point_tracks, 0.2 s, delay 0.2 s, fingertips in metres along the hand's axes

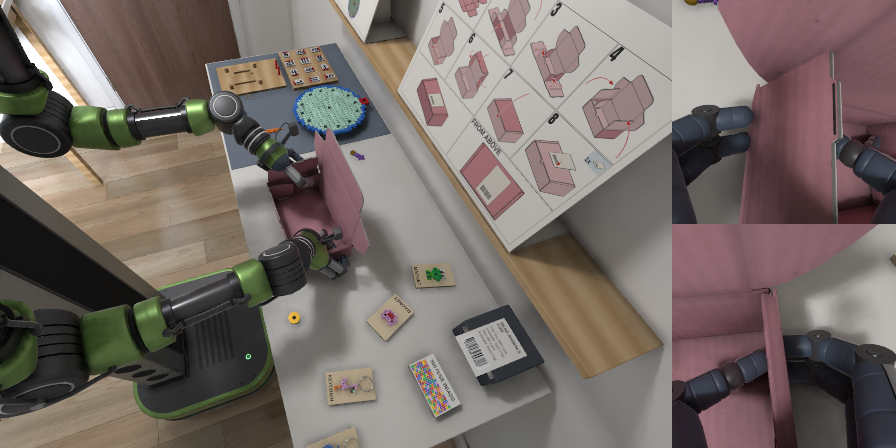R 15 85 781, 59 27 76, 32 79 -53, 3, tips 0 -18 127, 12 3 128, -12 1 129. L -67 -115 810, 65 38 66, 35 62 -70, 47, tips 0 33 129, 12 -31 131, -12 -32 131. Base. Camera 723, 3 -53 -85
0: (308.9, 247.6, 0.689)
1: (339.5, 254.2, 0.787)
2: (342.6, 262.3, 0.775)
3 thumb: (0.000, -0.018, 0.127)
4 index: (0.012, 0.003, 0.128)
5 middle: (-0.012, 0.001, 0.129)
10: (270.8, 152.1, 0.730)
11: (312.2, 184.2, 0.786)
12: (304.3, 170.3, 0.833)
13 thumb: (0.000, 0.033, 0.129)
14 index: (0.012, -0.031, 0.131)
15 middle: (-0.012, -0.032, 0.131)
base: (0.000, 0.000, 0.000)

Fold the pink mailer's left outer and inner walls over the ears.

0: (308.7, 247.6, 0.691)
1: (339.5, 254.8, 0.787)
2: (342.3, 261.8, 0.777)
3 thumb: (0.000, -0.006, 0.121)
4 index: (0.012, -0.011, 0.117)
5 middle: (-0.012, -0.010, 0.121)
10: (261.3, 113.5, 0.723)
11: (296.8, 157.5, 0.766)
12: (290.7, 149.4, 0.819)
13 thumb: (0.000, 0.032, 0.129)
15 middle: (-0.012, -0.029, 0.130)
